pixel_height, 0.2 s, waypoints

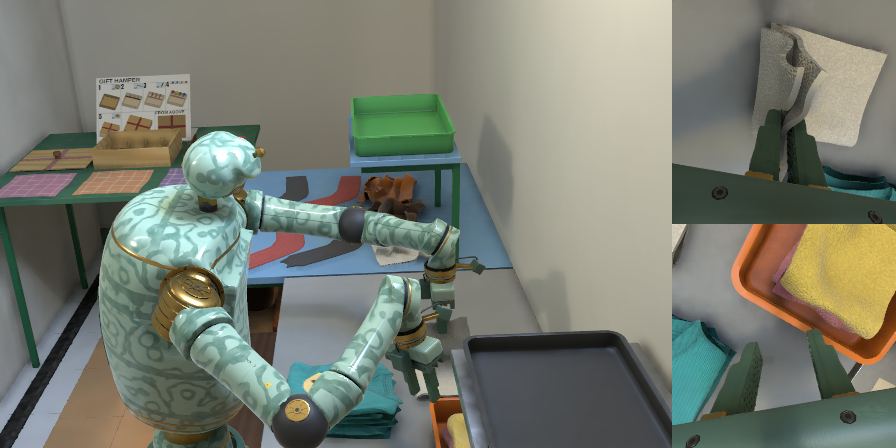R 124 896 1250, 22 98 1, 68 -14 -72, 40. L 189 913 1512, 2 100 0, -2 0 -100, 8. Base. Camera 1027, -2 40 92, 100 5 0

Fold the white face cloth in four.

R423390132 L442334109501500498501 B500500500
